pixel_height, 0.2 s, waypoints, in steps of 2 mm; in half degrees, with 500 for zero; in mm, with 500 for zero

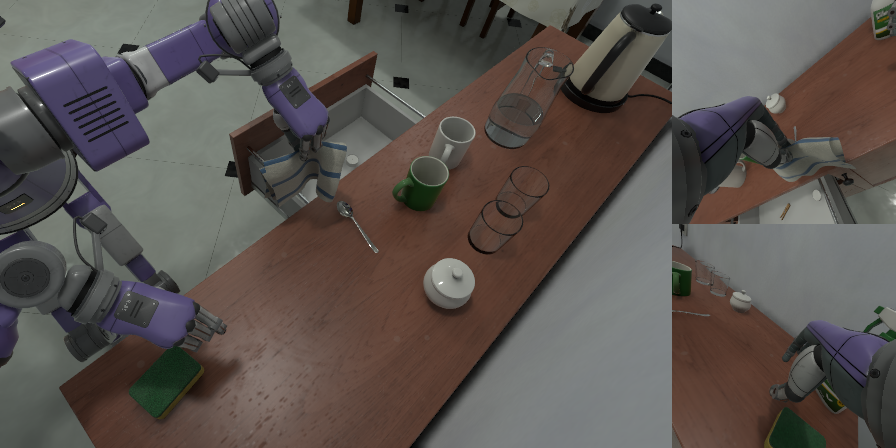R -147 586 177, 30 95 8, 91 -26 -34, 27, tips 15 18 124, 15 76 125, 7 44 74, -10 40 66. L -13 524 458, 10 99 5, -74 4 67, 0, tips 12 -35 124, 17 -49 125, 6 -45 63, -10 -43 56. Camera 1545, 7 85 52, 100 -8 0

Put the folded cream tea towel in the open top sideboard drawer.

R200312492479482505500t500500500i500500500m500500499r500500499 L302171513500536501500t505484495i503515494m500501501r500501500
